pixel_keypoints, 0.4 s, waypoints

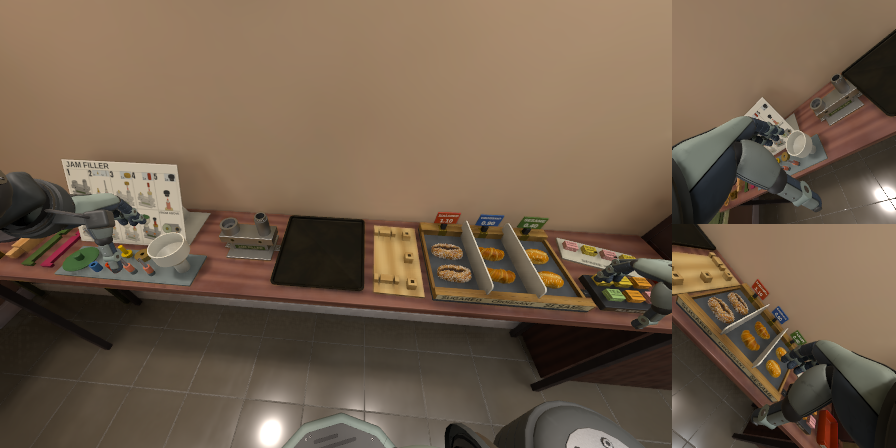R 480 126 413, 0 70 71, 9 -71 70, 70, tips 12 -2 104, 18 80 106, 3 80 105, -11 81 103. L -336 27 396, -1 70 71, 23 69 -68, 81, tips 13 10 103, 18 -89 104, 3 -89 105, -11 -90 102. Base. Camera 581, 0 -70 -71

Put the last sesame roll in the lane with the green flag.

done
